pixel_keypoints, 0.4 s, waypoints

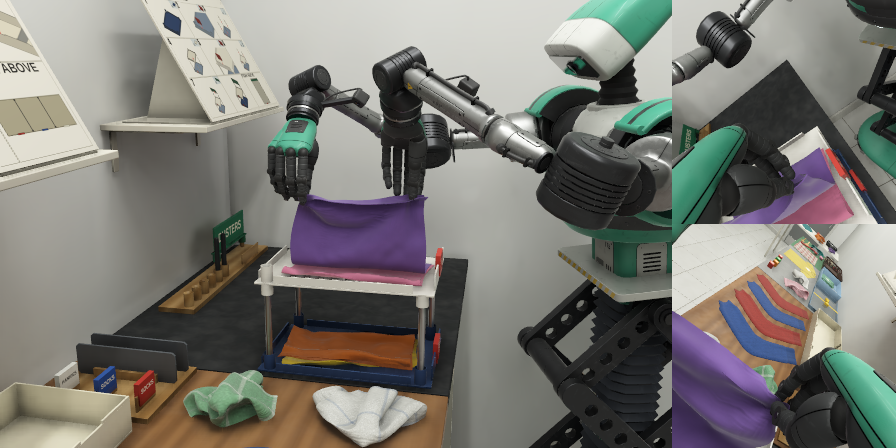R -60 -51 1185, -1 98 19, -23 18 -96, 0, tips 20 49 119, 21 62 126, 5 42 123, -12 47 122, -28 49 109. L 129 -53 1127, 0 98 17, -20 17 -97, 0, tips 14 -51 123, 21 -63 125, 4 -61 125, -13 -58 121, -28 -60 109. Base. Camera 556, 0 -97 -25

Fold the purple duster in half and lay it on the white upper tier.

R463371494464474490461476490t497503499i499489496m500500500r500500500l500500500 L576362493574471489575470489t503484493i499508498m500504499r500500500l500500500 B500500500
